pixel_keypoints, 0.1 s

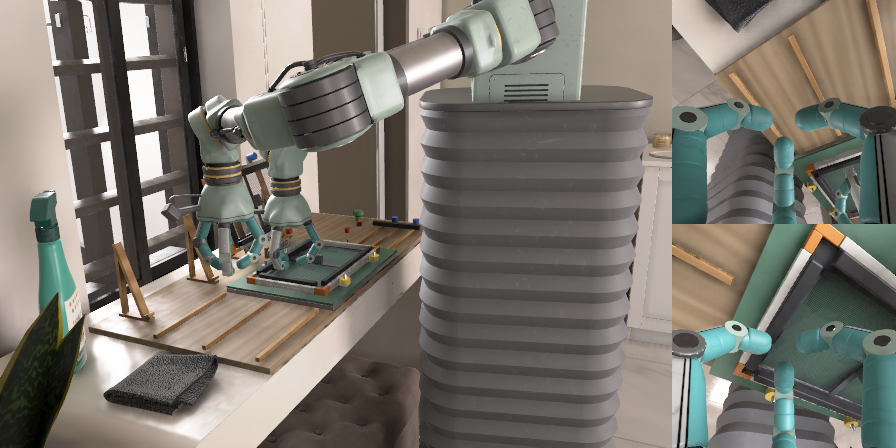R -92 83 1265, 3 96 28, 44 -27 86, 25, tips 0 -20 133, 18 10 133, -17 10 133. L -173 76 1037, 3 96 29, -90 -10 43, 22, tips 0 19 133, 16 -10 133, -17 -10 133. Base. Camera 504, -3 -96 -28

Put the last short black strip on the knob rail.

R468453540465542537477531540t500500500i500500500m499500500 L389462501384565501405570501t500500500i500500500m500500500 B500500500
